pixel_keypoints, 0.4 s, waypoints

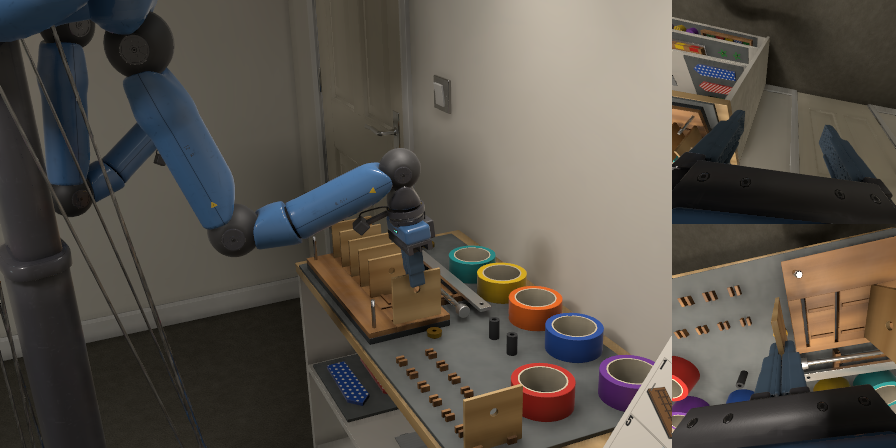R 151 103 1549, 16 91 39, -33 -32 89, 5. L -300 -93 2020, 38 81 44, -34 -33 88, 94. Base. Camera 814, -7 -93 -37

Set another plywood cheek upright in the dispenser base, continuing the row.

R555474550566558551562552547 L357381500
